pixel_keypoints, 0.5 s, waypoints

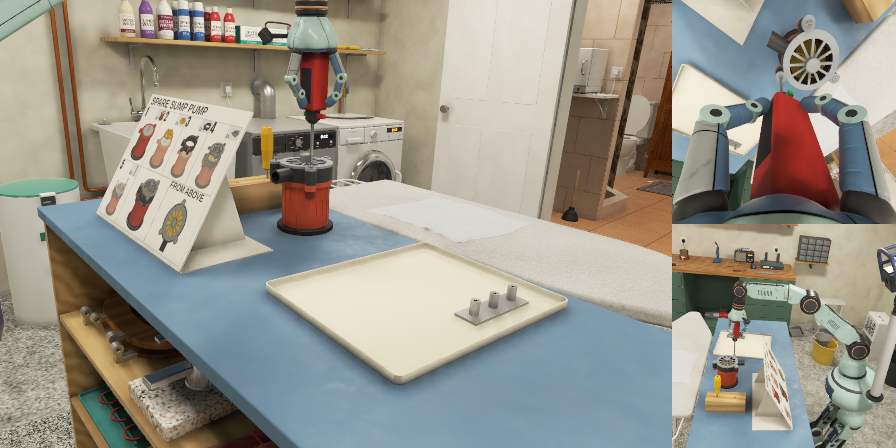R -45 -239 990, -1 93 38, 66 -28 70, 41, tips 0 -25 145, 25 16 145, -26 17 145. Base. Camera 358, 4 -95 -31

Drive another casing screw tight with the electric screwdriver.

R475220503467320508483316497t499520491i459484474m544483471 B500500500
